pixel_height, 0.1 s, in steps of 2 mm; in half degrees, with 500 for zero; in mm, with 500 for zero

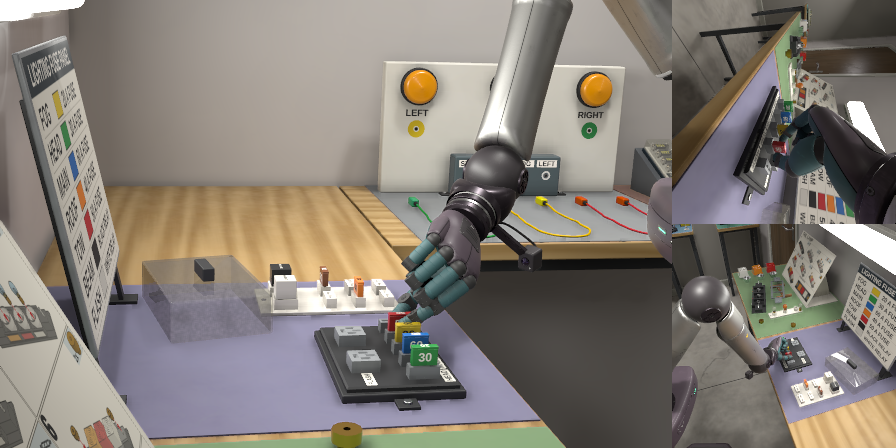R 87 338 980, -72 66 -21, 18 -12 -98, 9, tips 14 30 124, 16 63 125, 7 44 73, -10 40 64, -21 39 59. Camera 1231, 1 23 97, 100 -3 0

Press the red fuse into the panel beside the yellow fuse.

R404307452500500500501t500500500i499502500m500500501r500500502l500500500
